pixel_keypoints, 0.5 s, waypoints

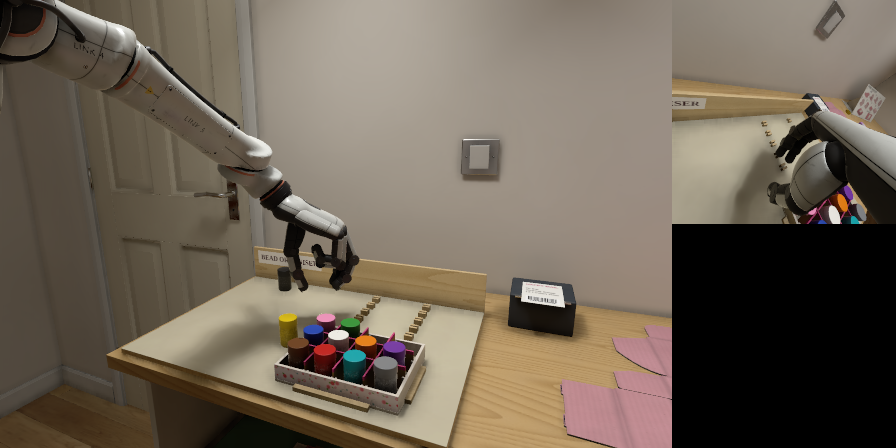R -35 118 849, 3 98 22, 97 -8 22, 47, tips 21 32 177, 34 100 178, 9 101 178, -14 57 94, -30 55 84. Base. Camera 410, -2 -98 -22

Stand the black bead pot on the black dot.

R447477692438548694462546681t500500500i500499500m500501500r500500500l500500500 B500500500
